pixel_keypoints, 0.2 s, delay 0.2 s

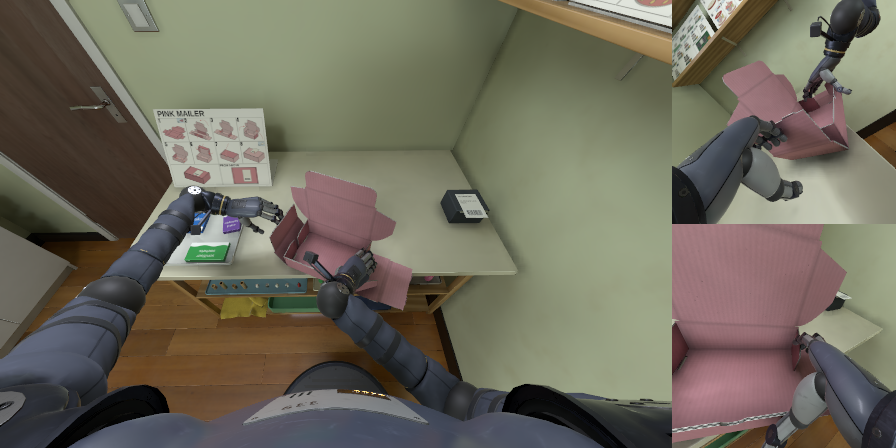R 23 137 688, -22 25 94, 76 -56 33, 96, tips 15 -36 106, 21 130 107, 4 131 108, -12 131 104, -31 125 84. L -212 10 720, 47 53 70, -88 32 35, 64, tips 15 -7 125, 21 -86 126, 4 -87 125, -12 -87 122, -27 -89 109. Base. Head 0 52. Camera 1450, 0 -62 -79

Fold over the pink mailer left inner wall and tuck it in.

R518560502492583501520548502t501498498i495501498m503496502r500501500l500500500 L419471504440509492456501479t500498500i500502500m500503500r500503500l500503500 B500500500 E500500
